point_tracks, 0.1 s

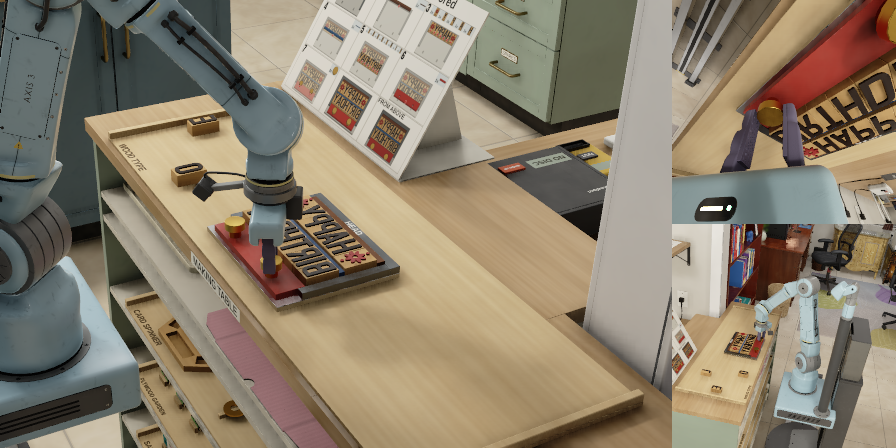R -88 37 1520, -1 86 50, 2 -50 86, 28. Camera 860, 3 -86 -51
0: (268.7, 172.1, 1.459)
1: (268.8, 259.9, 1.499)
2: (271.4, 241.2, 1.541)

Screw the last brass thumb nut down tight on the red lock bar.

0: (274.2, 172.7, 1.458)
1: (271.6, 254.5, 1.511)
2: (278.8, 247.6, 1.527)
